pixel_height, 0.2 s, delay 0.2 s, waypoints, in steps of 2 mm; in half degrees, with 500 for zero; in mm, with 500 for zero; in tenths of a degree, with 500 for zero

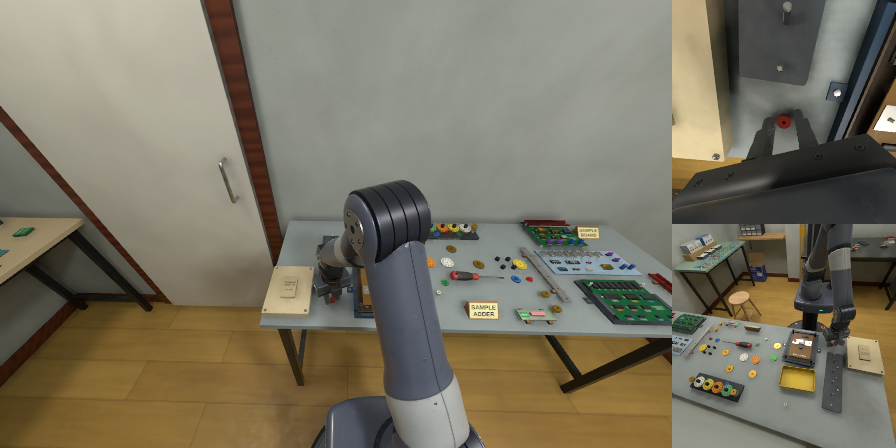R -12 686 425, 1 100 0, 92 -1 39, 30. Base. Camera 1504, 0 64 77, 100 0 0

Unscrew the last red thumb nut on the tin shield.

R331292424501518501500 B500500500
